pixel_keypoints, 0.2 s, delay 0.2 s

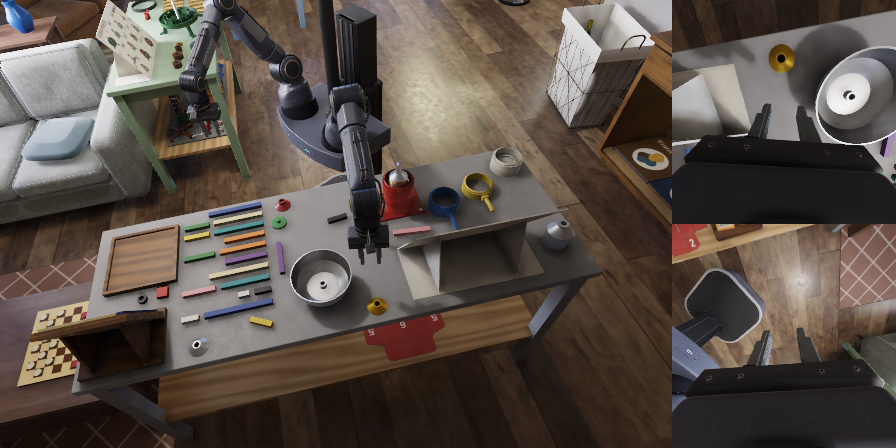R -482 -355 1603, 8 62 78, -99 11 1, 36. L 100 103 1192, 12 70 70, -99 5 12, 36. Base. Camera 1151, -8 -62 -78

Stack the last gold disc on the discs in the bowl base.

R366325500 L533533503528579495546571504 B500500500
